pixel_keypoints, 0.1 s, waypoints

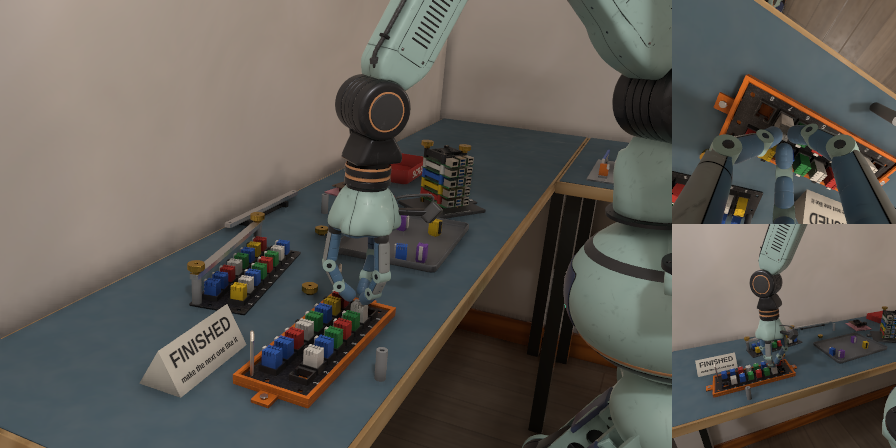R 33 91 956, -5 94 33, -44 28 -86, 8, tips 0 -11 146, 11 6 147, -11 7 147. Base. Camera 465, 5 -94 -34

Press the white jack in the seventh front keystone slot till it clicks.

R528482502525601499519609507t500505500i492495500m508495500 B500500500
